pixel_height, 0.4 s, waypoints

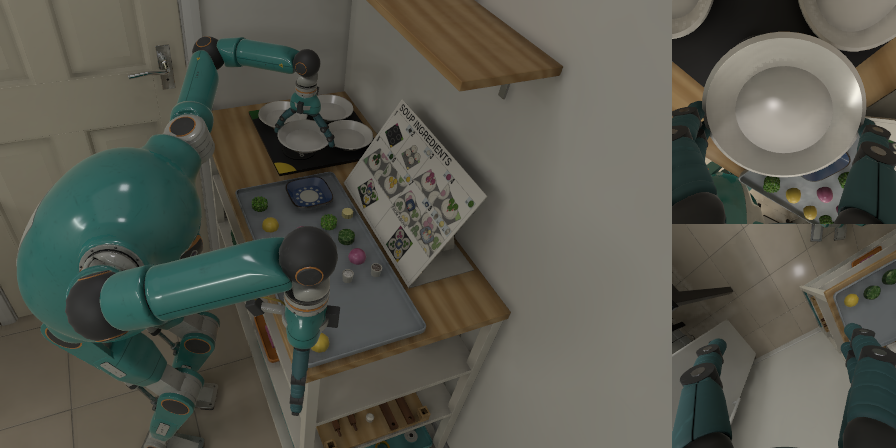R 1 727 455, 0 100 0, 10 0 100, 126, tips 0 -75 146, 12 74 147, -12 74 147. L -27 939 1343, 1 100 0, 92 0 -39, 126, tips 0 87 138, 12 -86 139, -12 -86 139. Base. Camera 1039, 5 69 72, 100 -7 0

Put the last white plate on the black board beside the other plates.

R303359312 L299134068501500500500t500489506i500509504m500507503 B500500500
